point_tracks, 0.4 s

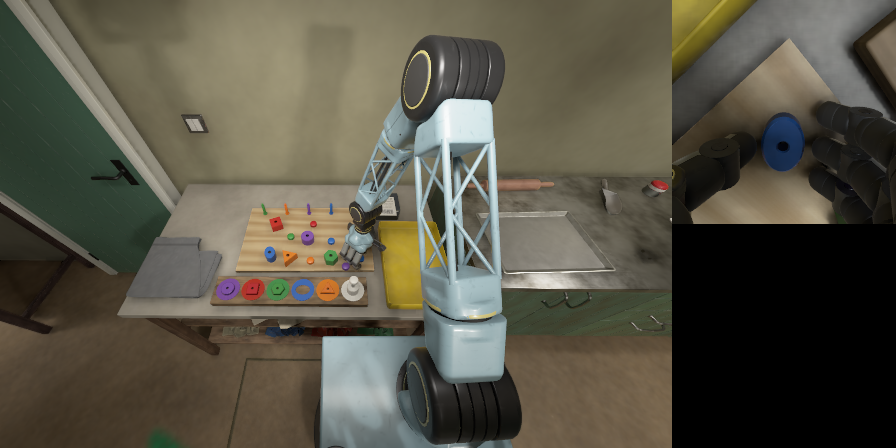R 93 127 1031, -1 63 77, -69 56 -47, 44, tips 0 -34 175, 30 33 178, 0 33 178, -30 34 178. Base. Camera 925, 0 -62 -78
0: (360.3, 236.6, 0.938)
1: (362.7, 249.1, 1.046)
2: (352.6, 258.8, 1.016)
3: (0.000, -0.034, 0.175)
4: (0.030, 0.033, 0.178)
5: (0.000, 0.033, 0.178)
6: (-0.030, 0.034, 0.178)
base: (0.000, 0.000, 0.000)

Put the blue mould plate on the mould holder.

0: (360.1, 236.8, 0.940)
1: (362.3, 249.6, 1.047)
2: (352.9, 258.9, 1.018)
3: (0.000, -0.033, 0.176)
4: (0.030, 0.030, 0.178)
5: (0.000, 0.029, 0.178)
6: (-0.030, 0.031, 0.178)
